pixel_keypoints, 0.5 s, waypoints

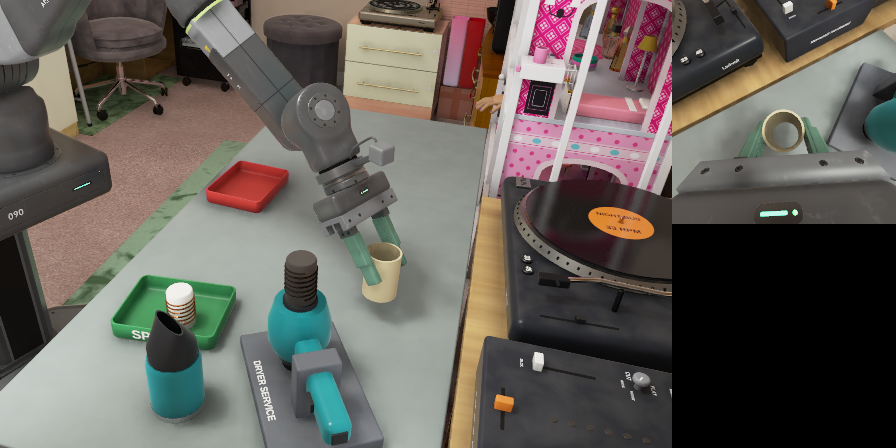R 67 59 822, 42 90 9, -64 37 -67, 48. Camera 1356, 5 -85 -52

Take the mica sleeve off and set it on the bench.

R509477523558577520531607525
